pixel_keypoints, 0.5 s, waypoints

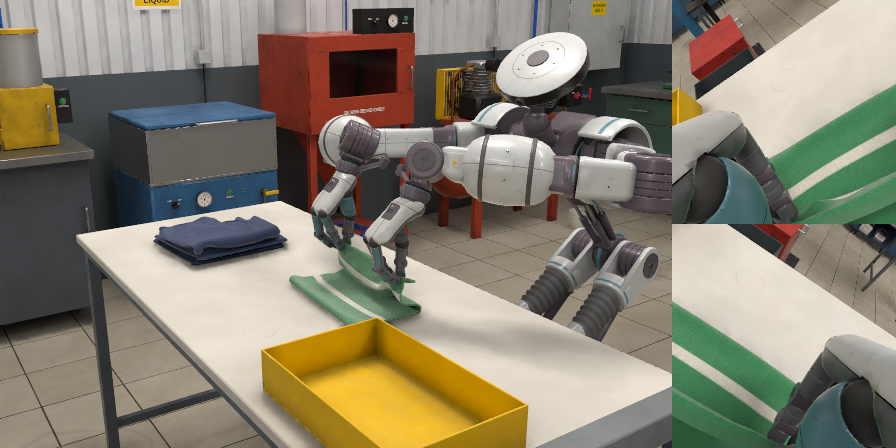R 9 45 1796, 18 91 38, -85 34 -41, 1, tips 22 40 154, 29 61 154, 6 62 154. L 122 107 1600, 18 91 39, 83 -35 43, 1, tips 19 -41 154, 26 -63 154, 6 -63 155. Base. Camera 658, -1 -96 -29

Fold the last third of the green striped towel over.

R479477495490544495486546496t503531488i500480491m501492496 L529520494544589495536595496t506466487i503519492m501509495 B501500500
